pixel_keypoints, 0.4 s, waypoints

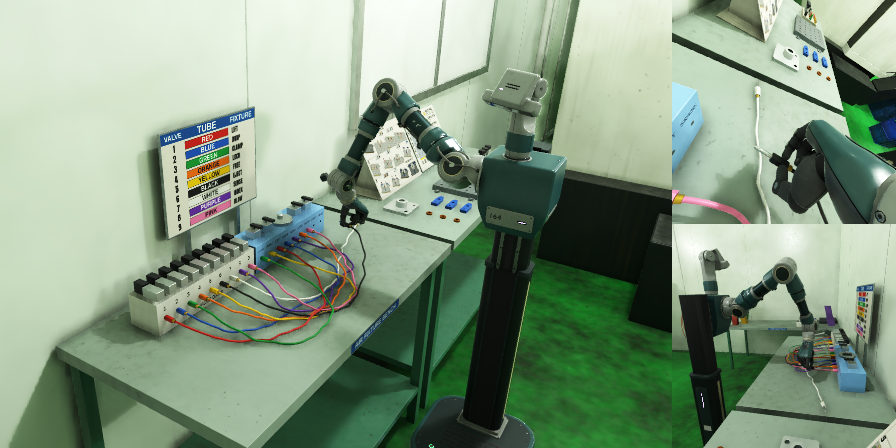R 47 13 2139, -19 90 40, 73 -14 66, 2, tips 18 33 107, 19 57 108, 6 44 66, -10 42 59, -21 41 53. Base. Camera 979, 4 -91 -42

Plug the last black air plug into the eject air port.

R507466515499511514500511511t502516490i503485490m500501499r500500500l500500499 B500500500
